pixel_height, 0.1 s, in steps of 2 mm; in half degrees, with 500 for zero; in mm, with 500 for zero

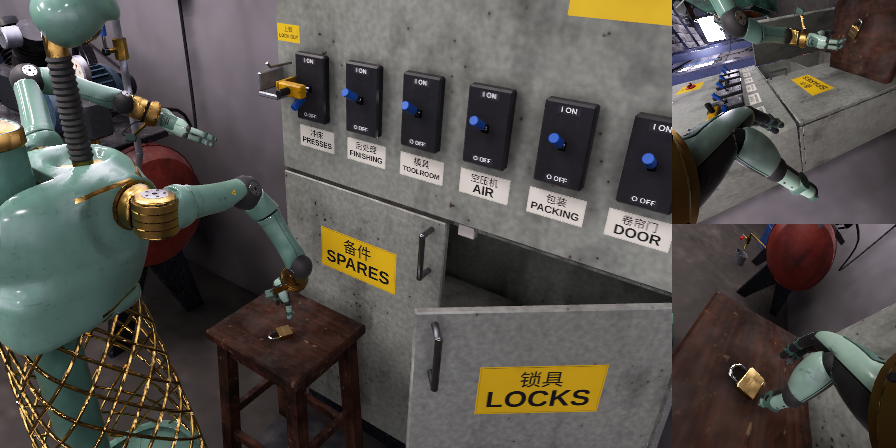R -140 907 1216, 0 100 0, -42 0 91, 56, tips 13 5 105, 18 74 105, 3 74 105. L -363 551 1476, 52 57 64, -78 0 63, 81, tips 13 10 103, 18 -89 104, 3 -90 105. Camera 1498, -1 48 88, 100 1 0

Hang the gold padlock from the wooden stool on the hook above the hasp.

R283313286t500500500i500501500m500500500 L198137473t500499500i500500500m500500500
